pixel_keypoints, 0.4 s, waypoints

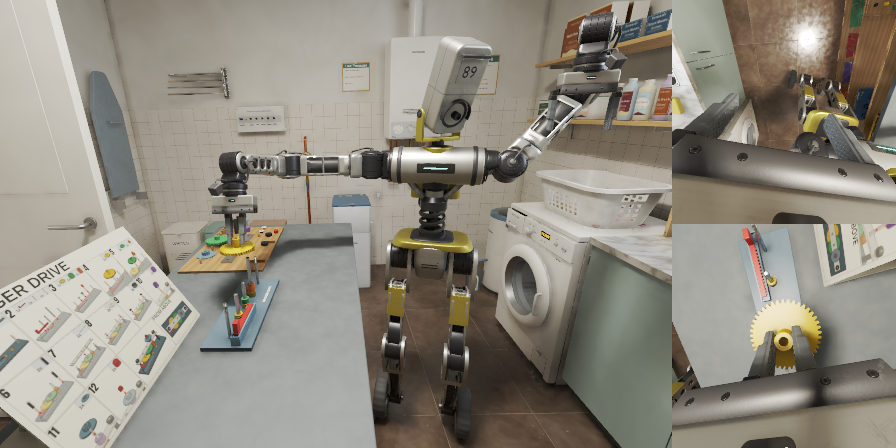R -271 45 882, 3 100 3, -100 3 4, 21. L 598 -243 802, 3 95 31, -95 -7 30, 110. Base. Camera 507, -3 -95 -32

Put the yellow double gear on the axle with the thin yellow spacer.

R396485409400558409393557408 L749273500 B500500500
